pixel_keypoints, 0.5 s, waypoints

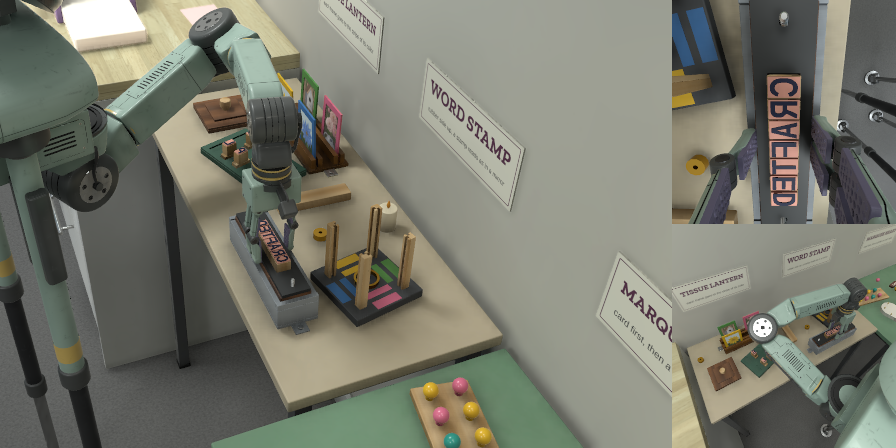R -110 33 1403, -5 78 63, -91 22 -34, 49. Base. Camera 990, 5 -78 -63

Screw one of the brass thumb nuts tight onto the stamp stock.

R435443501457521502413536499 B500500500
